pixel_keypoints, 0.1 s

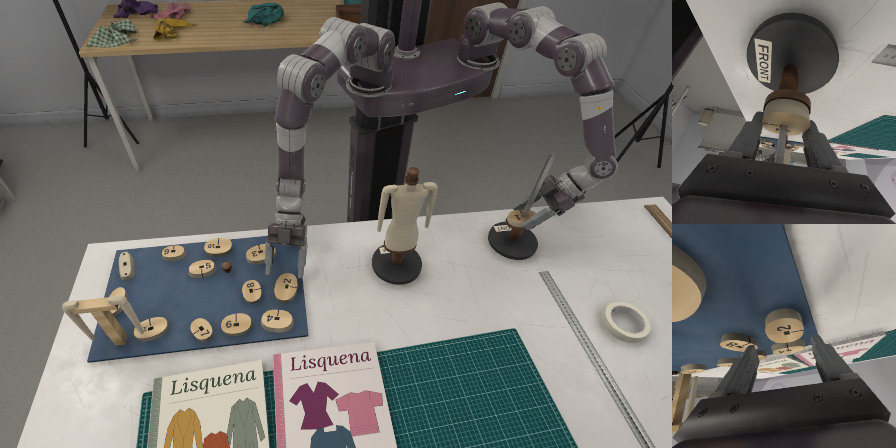R -133 123 1132, -8 99 9, 99 9 -7, 74. L 519 -22 1203, -66 57 49, 12 73 -68, 55. Base. Camera 975, 1 -68 -73

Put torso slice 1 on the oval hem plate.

R452501500431566500466571500 L723448501689499504679474498 B500500500
